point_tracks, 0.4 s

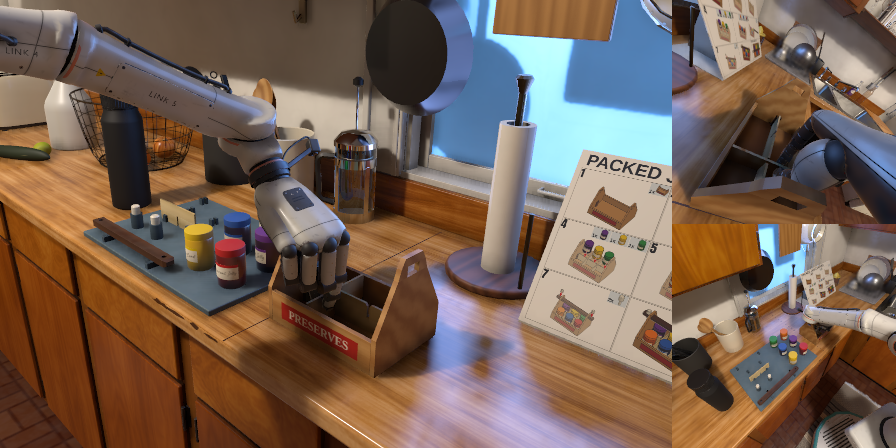R -21 114 878, 7 92 38, 63 26 -74, 0, tips 21 55 176, 24 77 178, 9 64 89, -14 61 79, -31 59 72. Base. Camera 495, 2 -92 -38
0: (315.4, 225.3, 0.833)
1: (317.5, 293.6, 0.885)
2: (325.3, 298.1, 0.871)
3: (0.021, 0.055, 0.176)
4: (0.024, 0.077, 0.178)
5: (0.009, 0.064, 0.089)
6: (-0.014, 0.061, 0.079)
7: (-0.031, 0.059, 0.072)
base: (0.000, 0.000, 0.000)

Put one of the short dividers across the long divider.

0: (318.6, 212.9, 0.821)
1: (318.1, 281.6, 0.877)
2: (326.9, 286.9, 0.861)
3: (0.022, 0.049, 0.176)
4: (0.023, 0.083, 0.178)
5: (0.009, 0.063, 0.095)
6: (-0.014, 0.059, 0.084)
7: (-0.031, 0.057, 0.076)
